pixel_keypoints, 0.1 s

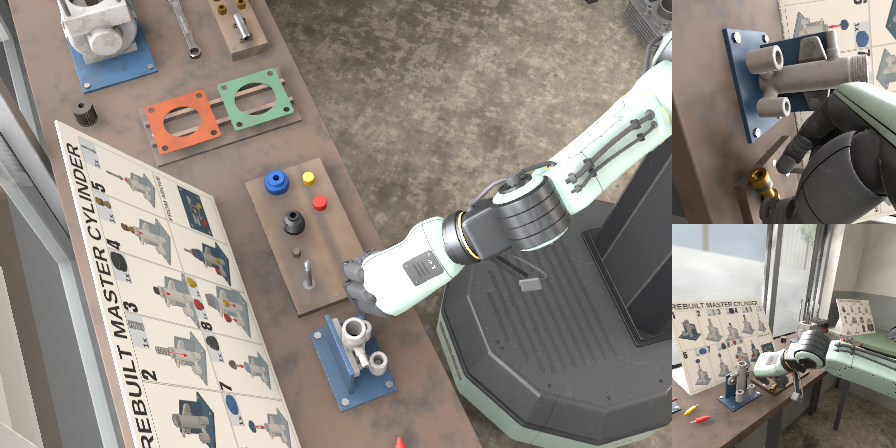R 44 72 1037, -41 -2 91, -74 59 -32, 15, tips 19 33 148, 21 80 150, 8 53 89, -13 48 80. Camera 985, -1 -49 -87

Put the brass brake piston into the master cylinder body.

R574595512542570512521596510t500499500i500500500m500500501r500500501
